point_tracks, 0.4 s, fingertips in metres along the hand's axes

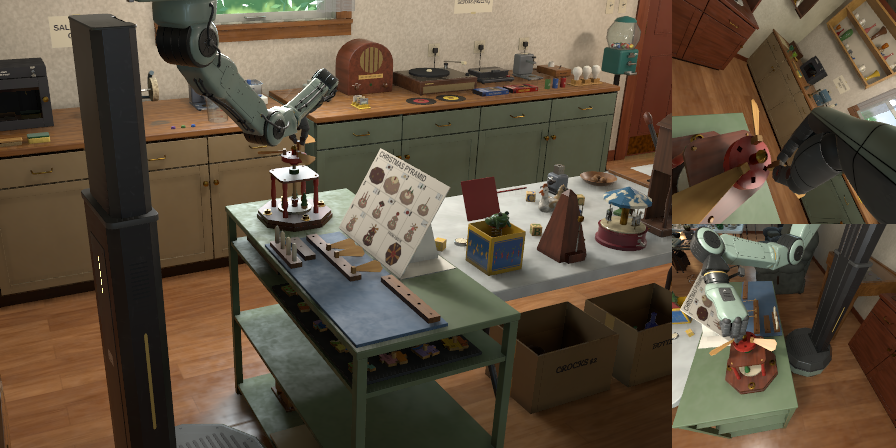R -127 -285 2528, 10 79 61, -83 -27 48, 0, tips 19 42 148, 22 67 150, 8 54 76, -13 51 68. Base. Camera 1772, 1 -92 -38
0: (292.9, 107.6, 2.455)
1: (299.9, 139.5, 2.524)
2: (295.1, 138.2, 2.533)
3 thumb: (0.019, 0.042, 0.148)
4 index: (0.022, 0.067, 0.150)
5 middle: (0.008, 0.054, 0.076)
6 ring: (-0.013, 0.051, 0.068)
base: (0.000, 0.000, 0.000)

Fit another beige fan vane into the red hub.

0: (293.0, 109.5, 2.458)
1: (299.9, 141.3, 2.526)
2: (295.0, 140.0, 2.536)
3 thumb: (0.022, 0.057, 0.144)
4 index: (0.024, 0.052, 0.144)
